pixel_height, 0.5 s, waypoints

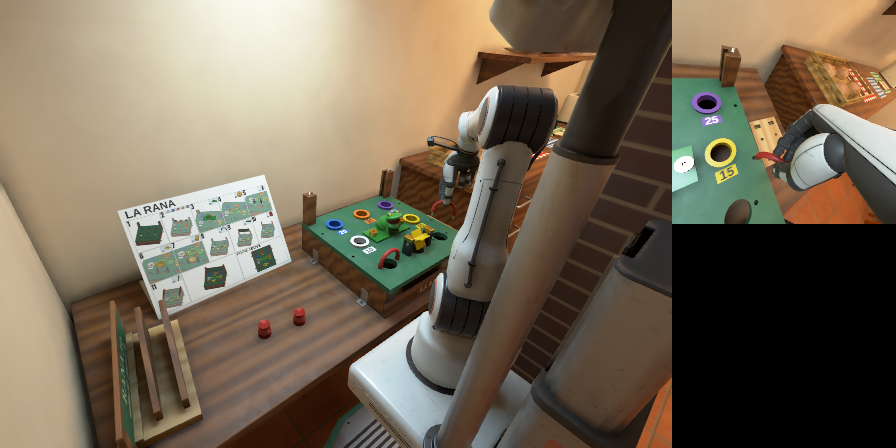R 407 507 1025, -2 99 -16, 24 16 96, 7, tips 21 52 176, 33 81 178, 8 80 178, -14 60 80, -31 60 72. Base. Camera 705, 3 52 85, 100 -5 0

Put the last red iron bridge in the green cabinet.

R445206201500433501493t502522493i498489496m499488494r500500500l501500500 B500500500
